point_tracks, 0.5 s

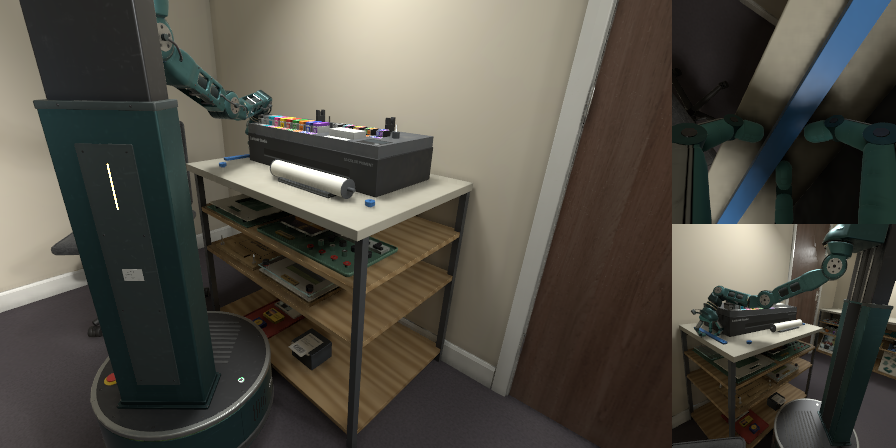R -332 -302 1564, 6 91 40, 71 24 -66, 47, tips 0 -32 136, 28 16 136, -28 16 136. Base. Camera 1107, 2 -92 -38
0: (255.5, 126.7, 1.515)
1: (255.4, 153.7, 1.586)
2: (264.0, 155.4, 1.541)
3: (0.000, -0.032, 0.136)
4: (0.028, 0.016, 0.136)
5: (-0.028, 0.016, 0.136)
base: (0.000, 0.000, 0.000)

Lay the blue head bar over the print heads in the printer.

0: (255.6, 127.4, 1.517)
1: (256.3, 154.5, 1.583)
2: (263.3, 155.9, 1.547)
3: (0.000, -0.025, 0.137)
4: (0.022, 0.013, 0.137)
5: (-0.022, 0.013, 0.137)
